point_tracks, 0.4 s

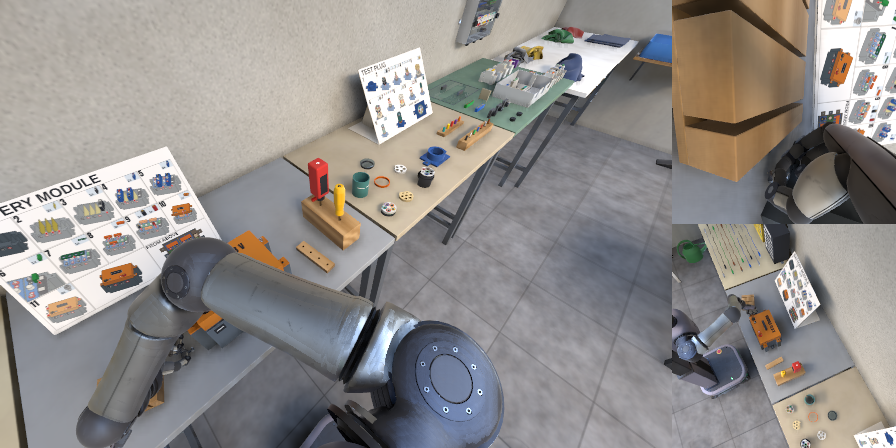R -333 284 596, 44 22 87, -67 -56 49, 0, tips 15 33 90, 16 42 91, 6 37 55, -8 35 49. Base. Head -48 49. Camera 644, 0 -66 -75
0: (126.9, 361.7, 0.492)
1: (188.8, 352.8, 0.591)
2: (185.2, 345.7, 0.601)
3: (0.015, 0.033, 0.090)
4: (0.016, 0.042, 0.091)
5: (0.006, 0.037, 0.055)
6: (-0.008, 0.035, 0.049)
base: (0.000, 0.000, 0.000)
head: (-0.844, 0.847)

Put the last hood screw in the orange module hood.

0: (140.6, 342.9, 0.497)
1: (192.3, 352.4, 0.589)
2: (189.1, 340.8, 0.605)
3: (0.015, 0.024, 0.091)
4: (0.015, 0.055, 0.092)
5: (0.005, 0.037, 0.061)
6: (-0.008, 0.034, 0.054)
head: (-0.842, 0.845)
